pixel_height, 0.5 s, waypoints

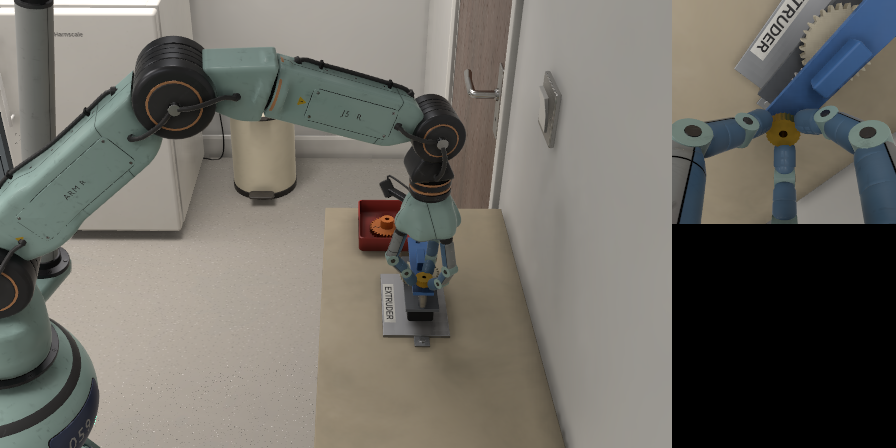R 133 784 1039, 1 100 0, 99 -1 16, 20, tips 0 -19 145, 15 9 145, -15 9 145. Base. Camera 890, 0 55 83, 100 0 0

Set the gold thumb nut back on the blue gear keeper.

R424275106501624501485t500509496i487492493m513493493 B500500500
